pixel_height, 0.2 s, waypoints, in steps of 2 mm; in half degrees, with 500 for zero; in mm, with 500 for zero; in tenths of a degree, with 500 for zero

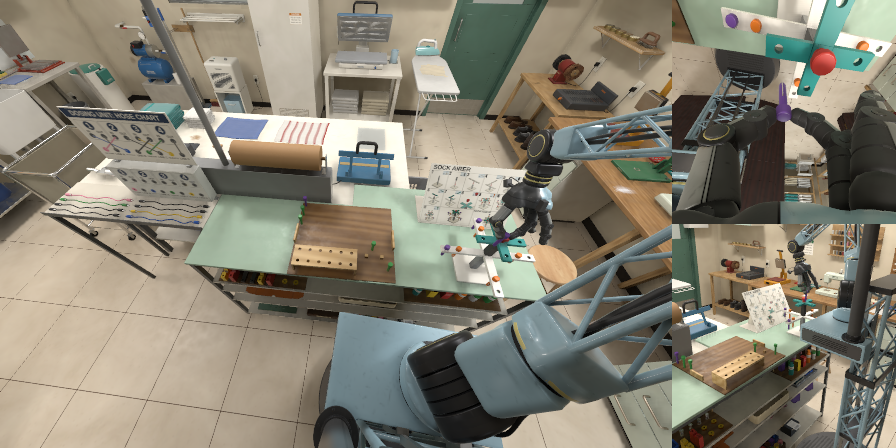R 558 615 408, 0 94 -34, 100 0 -2, 14, tips 0 -21 175, 30 101 175, 0 17 178, -30 95 176. Base. Camera 1847, 0 81 59, 100 0 0

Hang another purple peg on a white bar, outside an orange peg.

R525236619500529499486t500510496i500506496m500484494 B500500500
